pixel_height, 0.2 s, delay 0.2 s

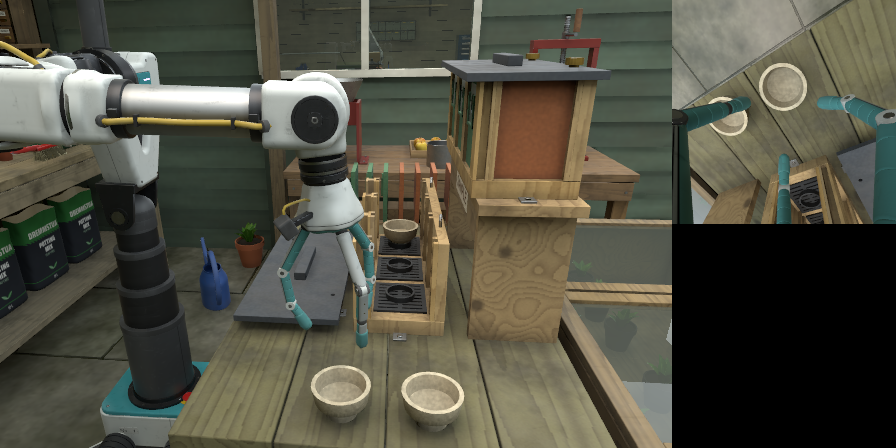R 3 362 573, 10 99 -1, -39 5 92, 92, tips 0 -53 200, 46 26 199, -45 26 200. Base. Camera 500, -1 36 93, 100 2 0

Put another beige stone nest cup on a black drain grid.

R339363083499500500500t500500500i500500500m500500500 B500500500
